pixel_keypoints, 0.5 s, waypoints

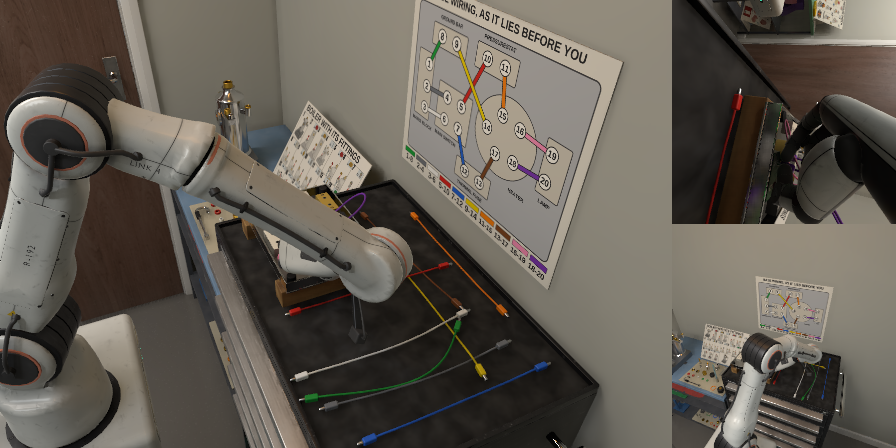R -22 60 1024, 22 2 98, -96 -17 22, 0, tips 23 54 154, 26 80 156, 10 64 89, -14 61 79, -32 59 72. Base. Camera 740, 0 -80 -60

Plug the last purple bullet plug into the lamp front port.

R470552506t503509495i502491495m499499506r500499504l501498503 B500500500
